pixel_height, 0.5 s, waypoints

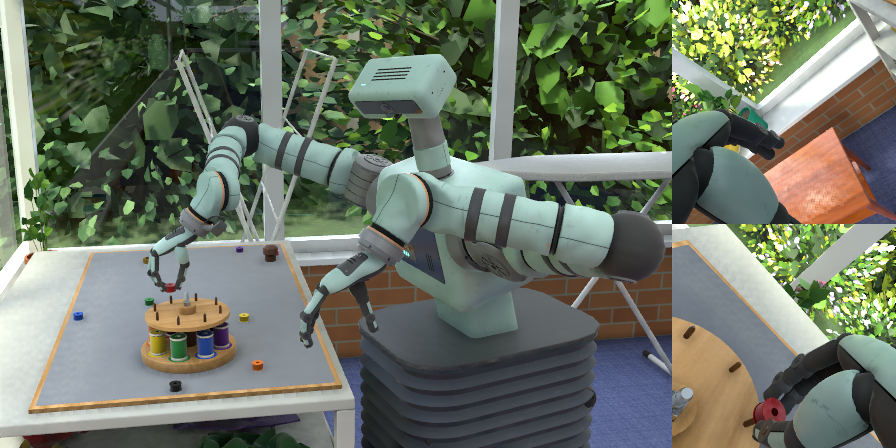R -316 502 1459, 0 100 0, -99 0 -15, 13, tips 13 26 104, 20 52 106, 6 51 105. L 6 422 1029, 0 100 0, 92 0 40, 81, tips 13 10 103, 18 -89 104, 3 -90 105. Base. Camera 634, 0 25 97, 100 0 0

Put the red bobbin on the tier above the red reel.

R169286127500500500487t501512497i499493498m500494498 L339330212500500500500 B500500500
